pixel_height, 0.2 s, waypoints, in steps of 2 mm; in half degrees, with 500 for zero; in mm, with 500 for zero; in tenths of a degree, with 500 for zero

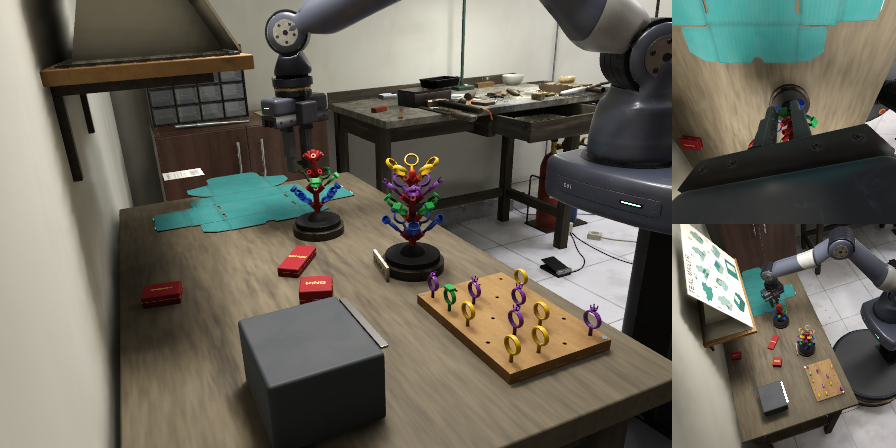R -79 231 901, 0 100 -2, 77 1 63, 21. Base. Camera 1151, -2 36 93, 100 6 0

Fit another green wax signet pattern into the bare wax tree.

R299165459500500500499 B500500500
